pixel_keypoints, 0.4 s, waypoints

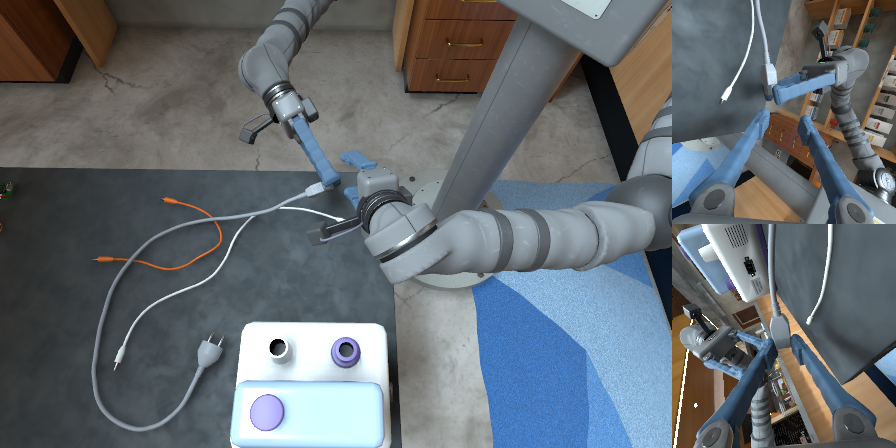R -11 -82 755, 51 85 -13, 3 14 99, 21. L 30 -81 694, -21 -41 89, -10 -89 -44, 46. Camera 719, 1 -44 -90

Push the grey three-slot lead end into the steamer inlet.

R446354563489393539490405505 L508480549489397518491447532
